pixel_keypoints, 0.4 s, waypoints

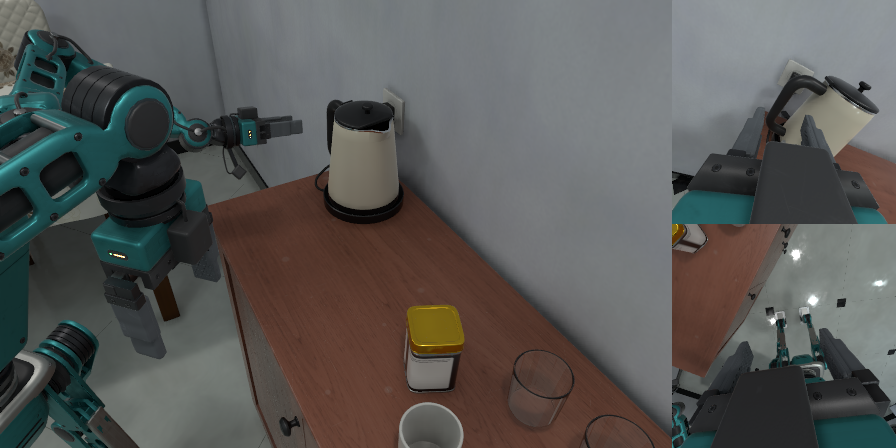R -156 80 527, 3 78 63, -33 60 -73, 94. L -97 -217 1158, 91 -18 37, 41 32 -85, 52. Camera 716, -3 -78 -63

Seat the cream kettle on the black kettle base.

R314474500 L398361498457356497447348497
